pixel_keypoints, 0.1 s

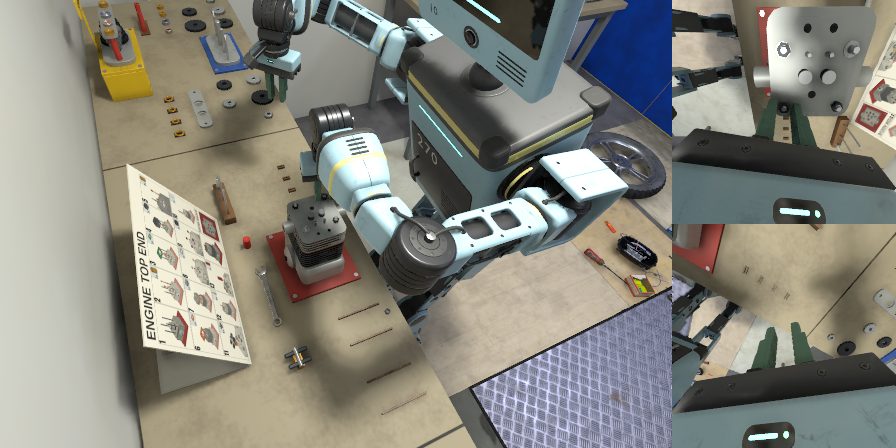R -150 -329 1016, -8 59 80, -93 -34 16, 21. L -27 -69 927, -8 58 81, -98 10 -17, 20. Base. Camera 920, 8 -59 -81

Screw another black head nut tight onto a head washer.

R438241500 L491399500481461494494448506 B500500500
